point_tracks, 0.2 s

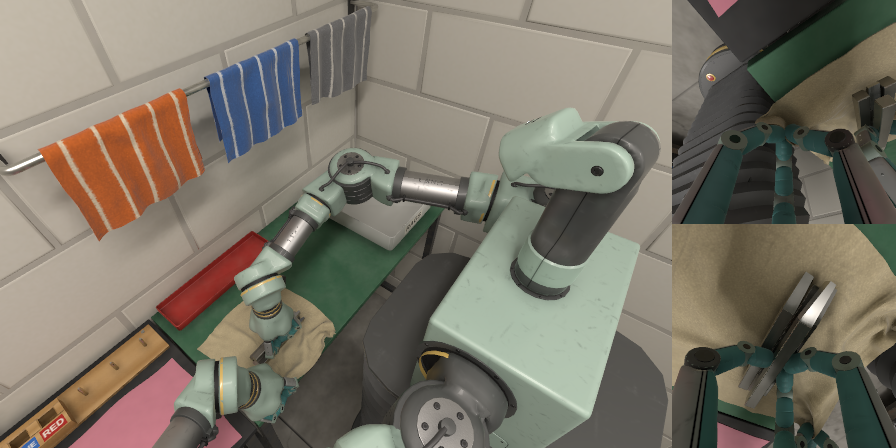R -134 272 838, 3 69 72, 79 43 -44, 8, tips 0 -20 132, 6 5 132, -6 5 132. L -109 352 745, 30 45 84, -77 -42 49, 0, tips 0 9 144, 5 -3 142, -5 -3 141. Base. Camera 1625, -3 -70 -72
0: (269.2, 313.6, 0.751)
1: (273.2, 336.6, 0.844)
2: (281.8, 343.4, 0.832)
3: (0.000, -0.020, 0.132)
4: (0.006, 0.005, 0.132)
5: (-0.006, 0.005, 0.132)
10: (253.9, 389.8, 0.644)
11: (278.8, 390.3, 0.750)
12: (285.5, 396.5, 0.740)
13: (0.000, 0.009, 0.144)
14: (0.005, -0.003, 0.142)
15: (-0.005, -0.003, 0.141)
base: (0.000, 0.000, 0.000)

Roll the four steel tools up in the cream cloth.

0: (269.0, 313.9, 0.752)
1: (274.1, 337.8, 0.843)
2: (280.3, 342.7, 0.835)
3: (0.000, -0.015, 0.129)
4: (0.000, 0.000, 0.127)
5: (-0.001, 0.000, 0.127)
10: (254.0, 389.8, 0.644)
11: (274.5, 386.2, 0.756)
12: (290.1, 400.8, 0.733)
13: (0.000, -0.014, 0.127)
14: (-0.022, 0.012, 0.117)
15: (0.021, 0.012, 0.117)
